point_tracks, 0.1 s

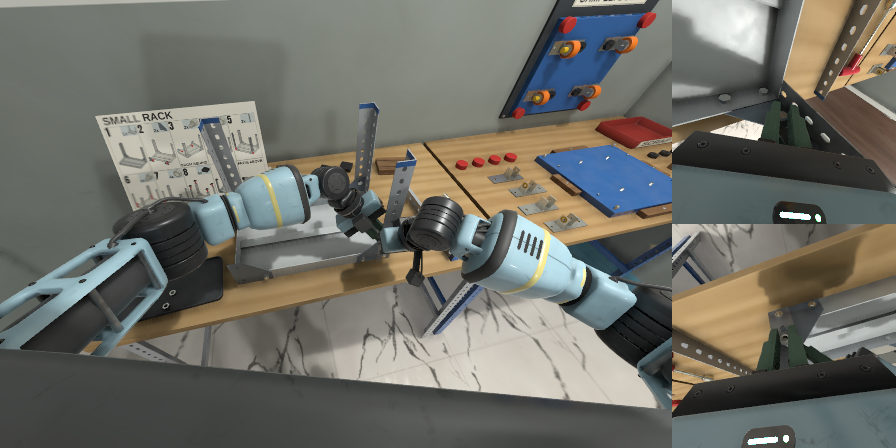R 131 60 612, -18 29 94, -97 8 -21, 12. L 119 32 634, 65 57 50, 76 -55 -36, 12. Base. Head 5 49. Camera 575, 0 -66 -75
0: (410.7, 235.6, 0.499)
1: (394.1, 246.7, 0.615)
2: (382.0, 248.1, 0.608)
10: (352.7, 207.0, 0.574)
11: (386.7, 232.2, 0.628)
12: (376.4, 238.8, 0.639)
base: (0.000, 0.000, 0.000)
head: (0.081, 0.850)

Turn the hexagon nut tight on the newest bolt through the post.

0: (429.7, 237.0, 0.516)
1: (391.3, 248.5, 0.616)
2: (385.3, 247.1, 0.606)
10: (352.6, 206.3, 0.573)
11: (384.6, 233.0, 0.629)
12: (378.1, 237.1, 0.636)
head: (0.082, 0.850)
